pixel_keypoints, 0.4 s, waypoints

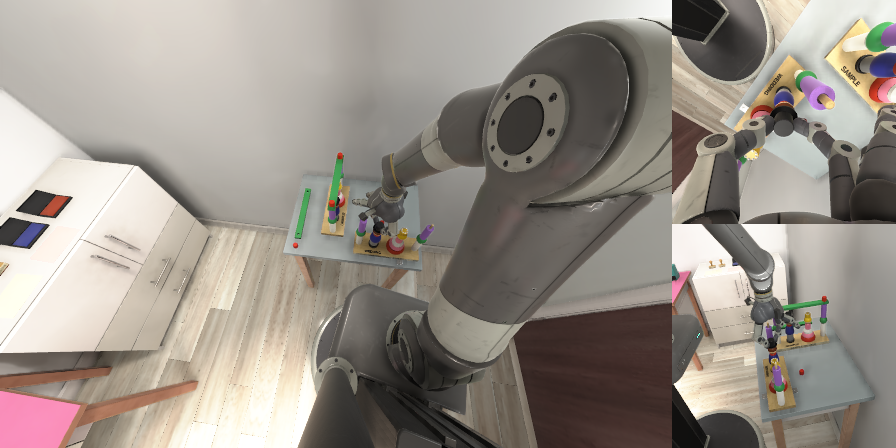R 155 2 783, 0 48 88, -49 -77 42, 22, tips 0 -24 175, 30 121 160, 0 21 177, -30 121 160. Camera 871, 0 -48 -88

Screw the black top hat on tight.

R550471499541504503544495496t500514495i500486509m500480493r500487509
